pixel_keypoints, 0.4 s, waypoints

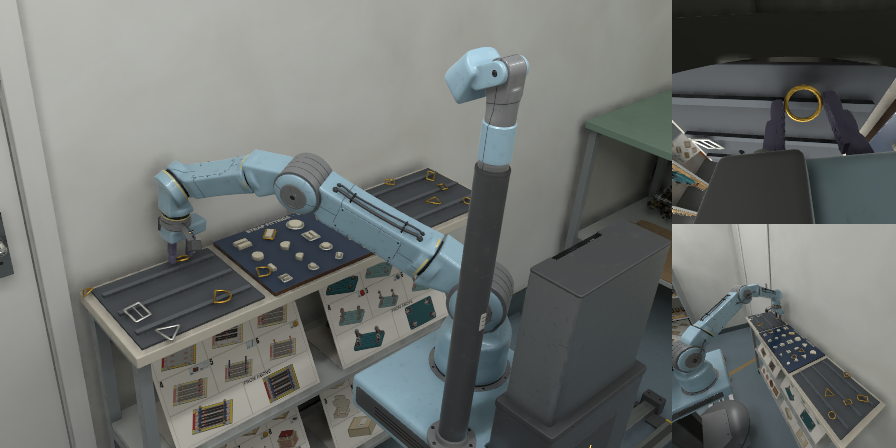R -375 77 1750, -14 85 50, 64 -31 71, 39. Base. Camera 1847, 3 -86 -51

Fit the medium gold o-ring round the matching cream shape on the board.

R357465497346539499363528495
